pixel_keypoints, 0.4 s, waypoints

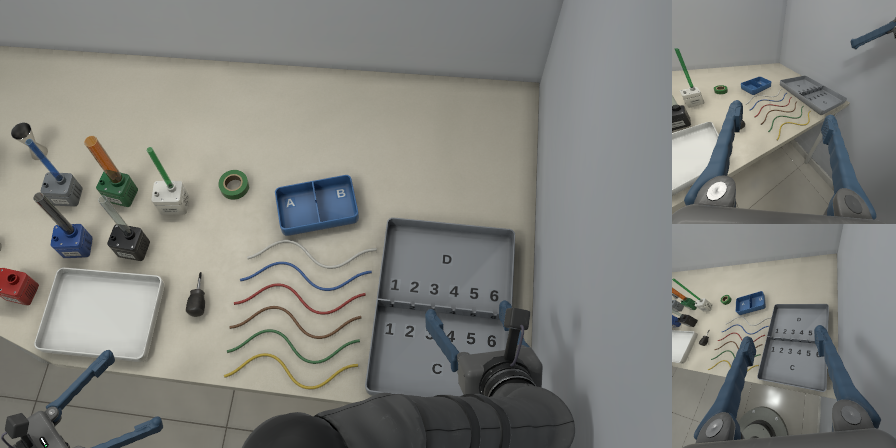R 194 138 1049, -11 -39 91, 99 -11 7, 94. L -321 262 1127, 75 -49 44, 65 66 -38, 124. Camera 1315, -8 -44 -89

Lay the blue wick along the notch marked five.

R621650606558628591610586600 L225819500
